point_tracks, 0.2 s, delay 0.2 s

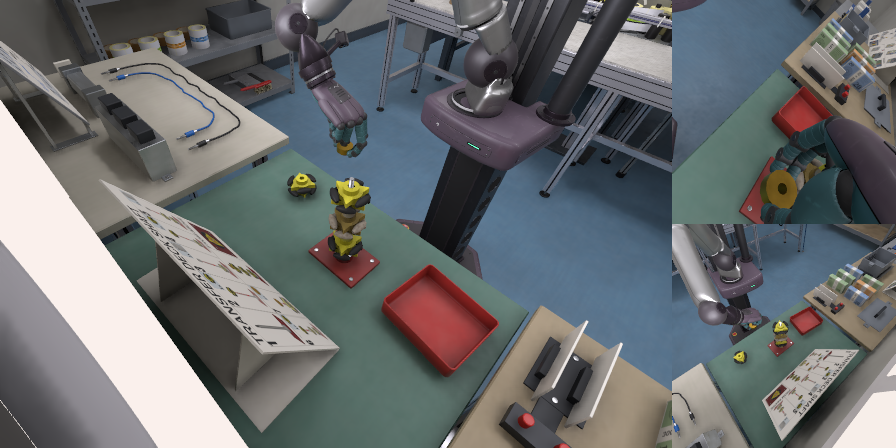R 21 -167 730, -4 67 74, 79 48 -39, 26, tips 16 24 124, 24 65 125, 6 66 126, -10 43 56, -22 42 51. Camera 655, 4 -67 -74
0: (348.5, 91.2, 0.640)
1: (336.2, 140.7, 0.739)
2: (353.6, 149.1, 0.721)
3: (0.016, 0.024, 0.124)
4: (0.024, 0.065, 0.125)
5: (0.006, 0.066, 0.126)
6: (-0.010, 0.043, 0.056)
7: (-0.022, 0.042, 0.051)

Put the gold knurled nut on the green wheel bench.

0: (343.0, 113.0, 0.688)
1: (336.2, 157.1, 0.786)
2: (343.6, 164.6, 0.769)
3: (0.018, 0.045, 0.118)
4: (0.022, 0.054, 0.122)
5: (0.006, 0.054, 0.121)
6: (-0.011, 0.042, 0.056)
7: (-0.021, 0.041, 0.051)
